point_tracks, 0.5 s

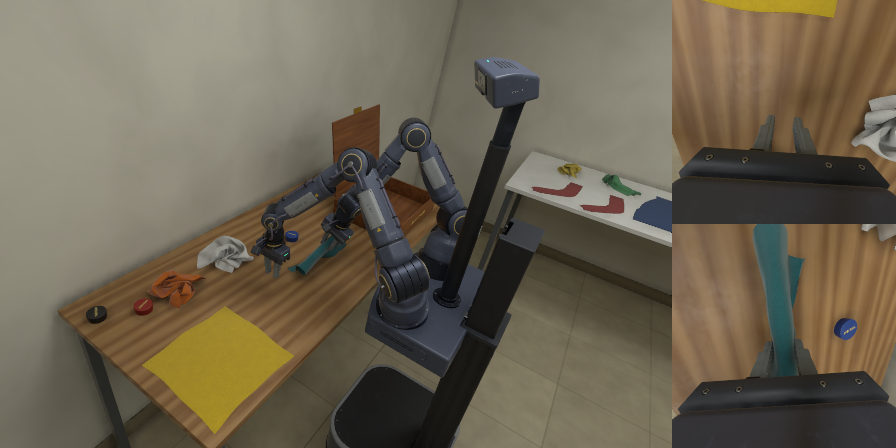R -33 77 1540, -39 64 67, -72 -66 21, 29. L -216 163 1377, -11 83 55, -81 -39 43, 26. Base. Camera 1006, 11 -83 -55
0: (338.7, 223.2, 1.460)
1: (331.0, 247.6, 1.535)
2: (321.7, 239.1, 1.545)
10: (272.1, 242.8, 1.311)
11: (266.3, 268.1, 1.386)
12: (276.3, 274.1, 1.367)
base: (0.000, 0.000, 0.000)

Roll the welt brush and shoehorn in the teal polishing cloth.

0: (346.8, 225.2, 1.441)
1: (332.9, 245.1, 1.523)
2: (326.0, 236.6, 1.526)
10: (272.1, 242.8, 1.310)
11: (266.2, 268.1, 1.386)
12: (276.3, 274.1, 1.367)
